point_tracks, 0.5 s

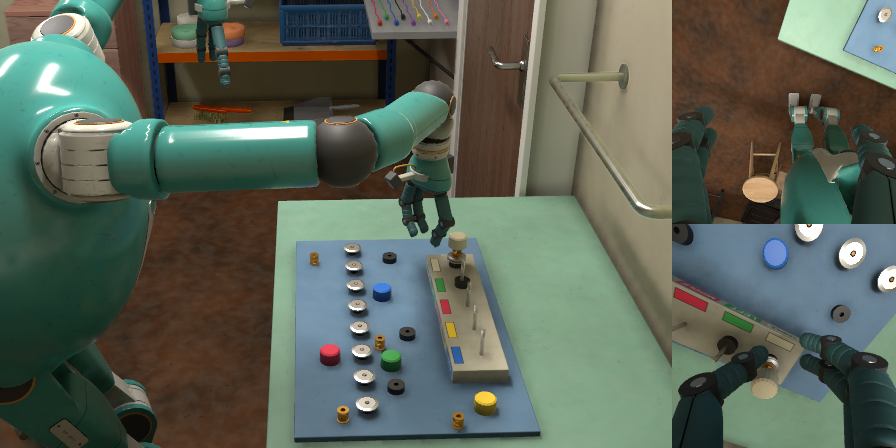R 156 13 1565, 1 88 48, -54 -40 74, 29, tips 0 -24 146, 12 23 147, -12 23 147. L -222 -291 1690, 0 87 49, 33 46 -82, 126, tips 0 75 145, 12 -74 147, -12 -74 147. Base. Camera 880, 0 -87 -49
0: (428.7, 167.3, 1.507)
1: (435.0, 236.7, 1.546)
2: (417.4, 224.9, 1.583)
3: (0.000, -0.024, 0.146)
4: (0.012, 0.023, 0.147)
5: (-0.012, 0.023, 0.147)
10: (210.4, 0.9, 1.632)
11: (224.1, 78.3, 1.630)
12: (206.3, 53.3, 1.751)
13: (0.000, 0.075, 0.145)
14: (0.012, -0.074, 0.147)
15: (-0.012, -0.074, 0.147)
base: (0.000, 0.000, 0.000)

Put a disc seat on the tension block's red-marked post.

0: (392.9, 178.0, 1.582)
1: (397.8, 244.7, 1.619)
2: (385.8, 232.2, 1.659)
3: (0.000, -0.023, 0.146)
10: (210.4, 0.8, 1.632)
11: (224.2, 78.1, 1.630)
12: (206.3, 53.1, 1.750)
